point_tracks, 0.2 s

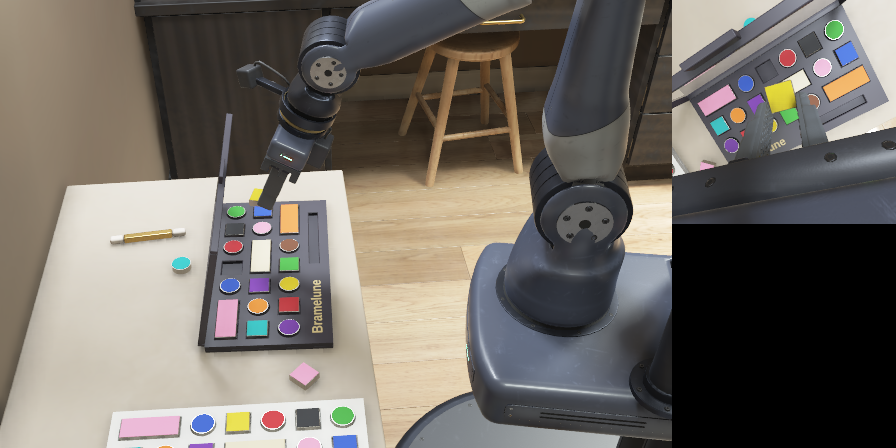R -85 -43 1068, -36 67 66, 20 -63 75, 26. Base. Camera 781, -1 -77 -64
0: (300.1, 122.1, 0.989)
1: (265.4, 201.1, 1.051)
2: (274.5, 179.9, 1.085)
base: (0.000, 0.000, 0.000)

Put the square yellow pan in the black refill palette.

0: (292.0, 155.1, 1.019)
1: (260.2, 231.9, 1.077)
2: (264.5, 212.2, 1.109)
